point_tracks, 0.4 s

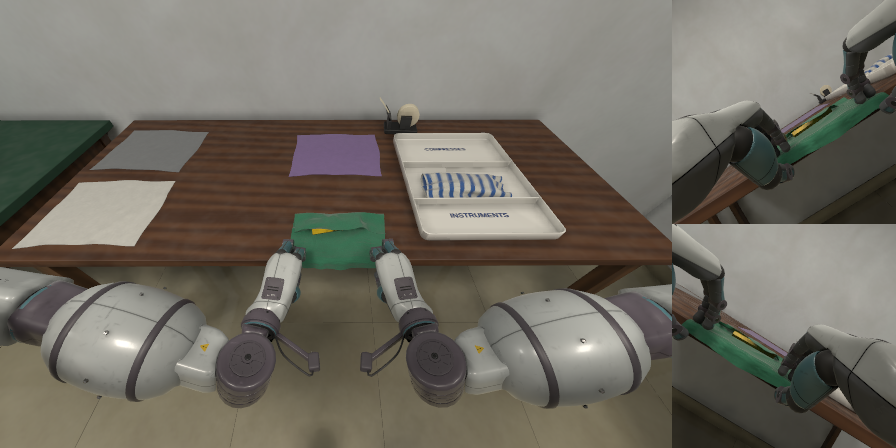R 100 102 602, -8 0 100, -8 -100 -1, 22, tips 21 39 153, 30 81 154, 6 82 154. L -91 101 603, 6 -1 100, -8 100 2, 23, tips 21 -37 153, 30 -80 155, 6 -81 154. Base. Head 0 49. Camera 1321, 0 -66 -75
0: (393.6, 277.6, 0.483)
1: (378.3, 275.4, 0.603)
2: (377.0, 257.7, 0.602)
3: (0.021, 0.039, 0.153)
4: (0.030, 0.081, 0.154)
5: (0.006, 0.082, 0.154)
10: (282.5, 277.8, 0.483)
11: (295.5, 275.3, 0.603)
12: (296.8, 257.1, 0.603)
13: (0.021, -0.037, 0.153)
14: (0.030, -0.080, 0.155)
15: (0.006, -0.081, 0.154)
base: (0.000, 0.000, 0.000)
head: (0.003, 0.849)

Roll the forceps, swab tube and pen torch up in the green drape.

0: (392.7, 280.2, 0.490)
1: (378.2, 283.6, 0.610)
2: (376.0, 254.4, 0.609)
3: (0.021, 0.025, 0.153)
4: (0.030, 0.091, 0.154)
5: (0.007, 0.098, 0.154)
10: (283.1, 280.0, 0.490)
11: (295.4, 282.3, 0.610)
12: (297.6, 254.1, 0.609)
13: (0.021, -0.025, 0.153)
14: (0.030, -0.092, 0.155)
15: (0.006, -0.092, 0.154)
head: (0.004, 0.848)
